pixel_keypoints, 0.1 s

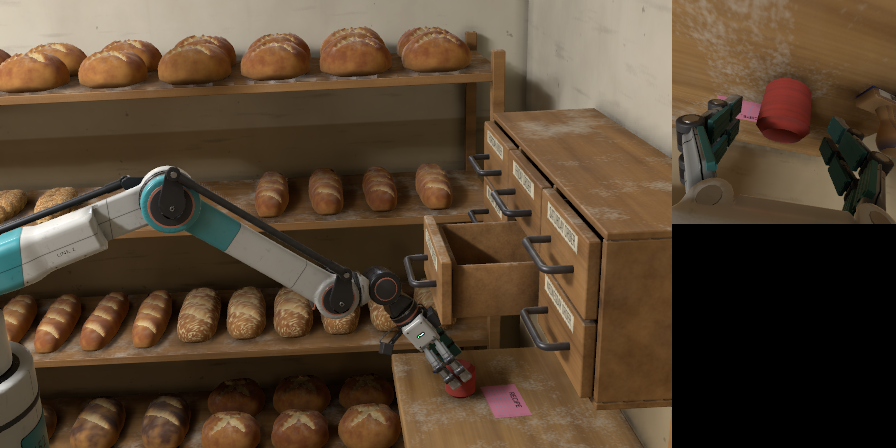R 254 305 1818, 64 71 28, -5 -33 94, 100. Camera 958, -5 -94 -33

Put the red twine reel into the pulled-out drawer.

R586658501626735502615693501
